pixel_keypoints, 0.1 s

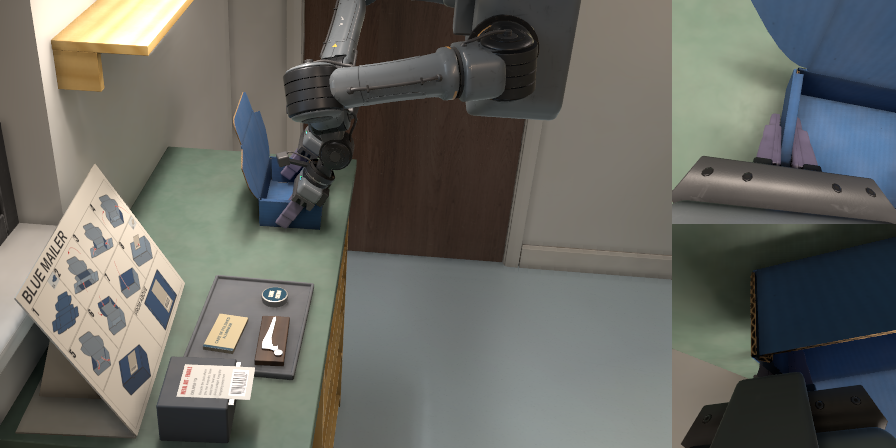R -115 -129 2070, -61 68 42, -5 50 -87, 15. L -115 -12 1897, -56 70 44, 3 -51 86, 13. Base. Camera 993, 3 -86 -51

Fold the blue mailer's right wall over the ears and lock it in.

R481365500453415499452421505 L479437502448488499447496503 B500500500
